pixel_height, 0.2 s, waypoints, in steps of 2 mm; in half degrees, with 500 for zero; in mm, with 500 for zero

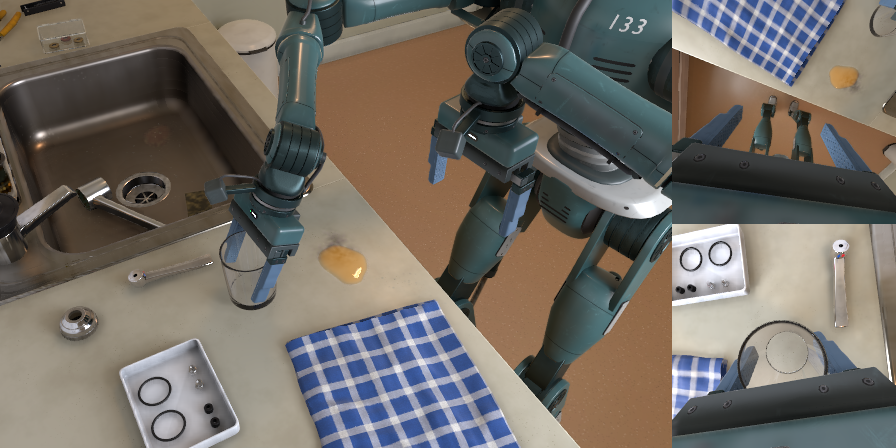R -123 706 616, -36 91 -23, -56 -1 83, 79. L 174 539 597, 0 100 0, -62 0 79, 110. Camera 1662, 1 70 71, 100 -1 0

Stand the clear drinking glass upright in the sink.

R244271480499500499491 L470197562
